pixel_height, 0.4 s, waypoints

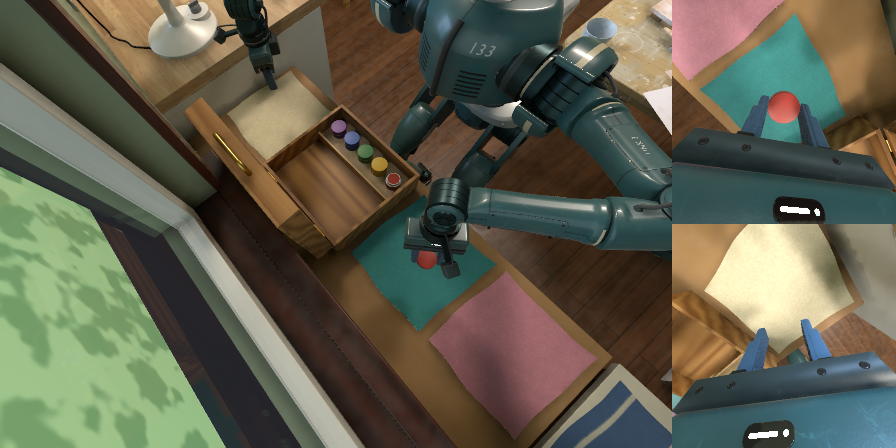R -243 673 673, 0 100 1, -18 -1 98, 47. L 123 699 175, -2 98 -18, -99 1 14, 42. Base. Camera 829, -10 93 34, 99 10 0

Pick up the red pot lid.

R270076156 L405190135500475500491 B500500500
